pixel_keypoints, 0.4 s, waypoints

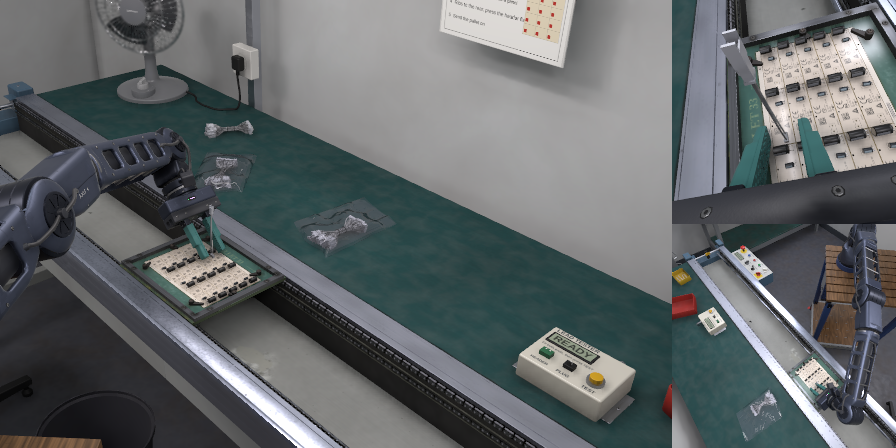R -250 51 1544, 47 88 -8, -72 33 -60, 30. Camera 853, 3 -86 -51

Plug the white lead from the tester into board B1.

R340434499379505500355520497
